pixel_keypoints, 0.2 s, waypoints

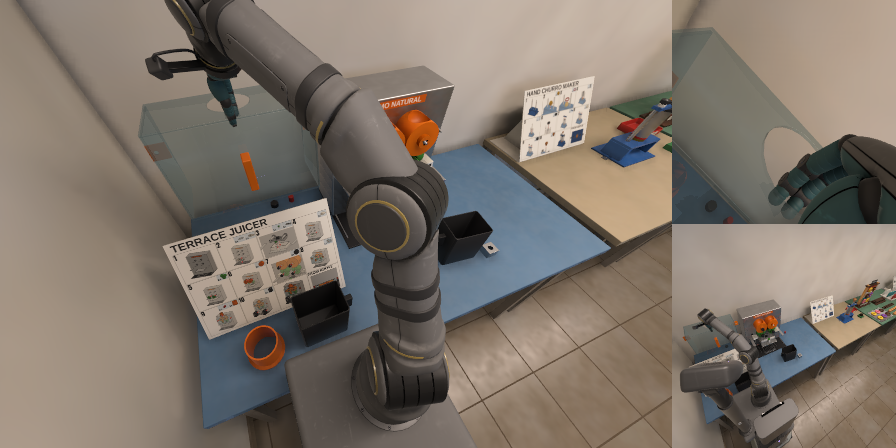R -196 -202 496, 0 63 78, -36 -73 59, 23, tips 12 24 104, 18 59 105, 3 60 106. Base. Camera 785, 0 -64 -77

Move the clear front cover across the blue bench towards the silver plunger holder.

R372232416400356440398344425t501515496i500490498m500494499 B500500500
